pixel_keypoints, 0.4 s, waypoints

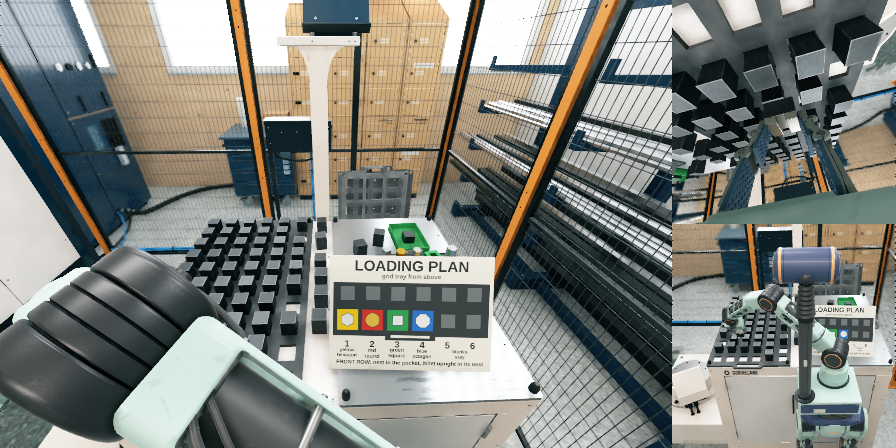R -394 236 684, -1 32 95, -100 2 -2, 44. Base. Camera 708, 0 -84 -54

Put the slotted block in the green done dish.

R386585639412599610393600611 B500500500
